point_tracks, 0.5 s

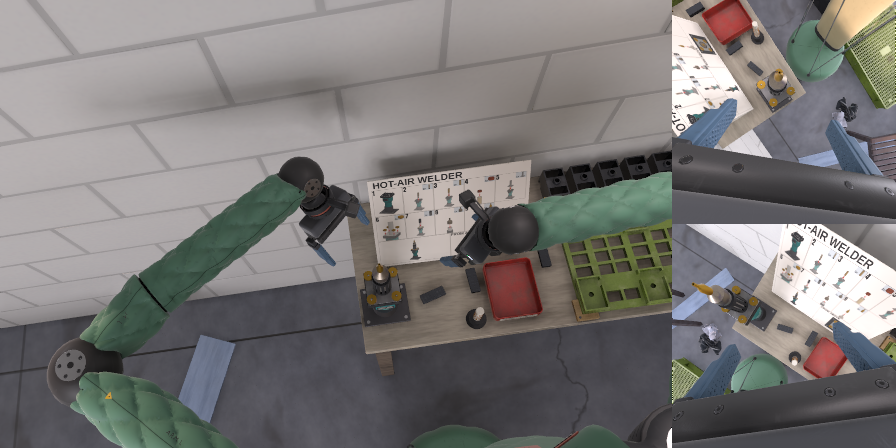R 268 33 1232, -23 11 97, 61 -76 23, 110. L 24 34 1249, 43 57 70, -63 75 -22, 106. Camera 1621, -11 -37 -92
0: (488.6, 233.4, 1.116)
1: (443.7, 262.0, 1.217)
2: (478.3, 215.4, 1.247)
10: (320.8, 206.0, 1.165)
11: (327.5, 261.2, 1.235)
12: (364.0, 217.0, 1.263)

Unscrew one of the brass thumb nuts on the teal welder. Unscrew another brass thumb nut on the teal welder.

0: (460.1, 268.3, 1.174)
1: (428.2, 280.1, 1.284)
2: (446.1, 258.6, 1.297)
10: (331.3, 216.9, 1.263)
11: (342.1, 257.1, 1.341)
12: (359.6, 242.3, 1.350)
